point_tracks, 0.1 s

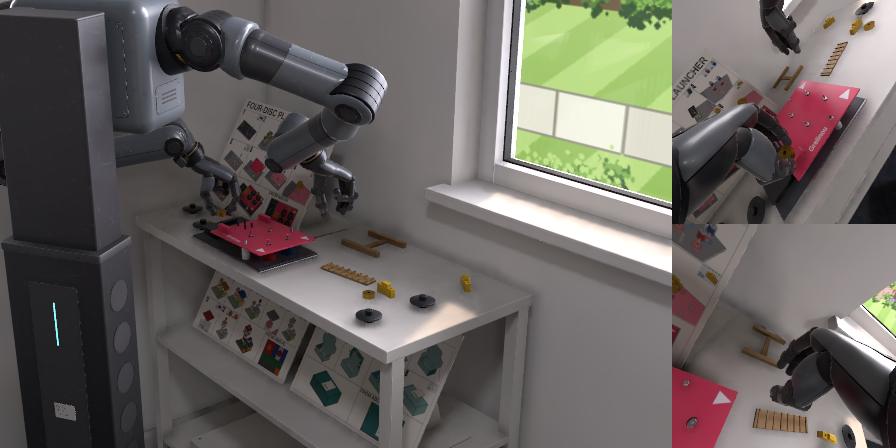R -7 -35 2204, -1 94 34, 86 -17 47, 26, tips 17 25 123, 25 68 124, 6 68 124, -13 40 67. L -270 -34 2266, -2 92 38, -95 10 -29, 18, tips 17 -31 123, 25 -65 124, 6 -65 124, -14 -42 57. Base. Camera 849, 0 -94 -34
0: (332.2, 156.8, 2.163)
1: (323.0, 209.1, 2.193)
2: (340.6, 205.9, 2.215)
3: (0.017, 0.025, 0.123)
4: (0.025, 0.068, 0.124)
5: (0.006, 0.068, 0.124)
6: (-0.013, 0.040, 0.067)
10: (218.1, 159.9, 2.220)
11: (211.7, 209.3, 2.261)
12: (227.7, 207.7, 2.272)
13: (0.017, -0.031, 0.123)
14: (0.025, -0.065, 0.124)
15: (0.006, -0.065, 0.124)
16: (-0.014, -0.042, 0.057)
base: (0.000, 0.000, 0.000)

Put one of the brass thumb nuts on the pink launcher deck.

0: (332.3, 156.8, 2.163)
1: (323.0, 209.2, 2.193)
2: (340.7, 205.9, 2.215)
4: (0.026, 0.068, 0.124)
5: (0.006, 0.069, 0.124)
6: (-0.013, 0.040, 0.066)
10: (231.3, 165.4, 2.179)
11: (228.2, 215.2, 2.223)
12: (238.4, 214.3, 2.228)
13: (0.018, -0.041, 0.120)
14: (0.025, -0.060, 0.123)
15: (0.006, -0.059, 0.122)
16: (-0.013, -0.042, 0.057)
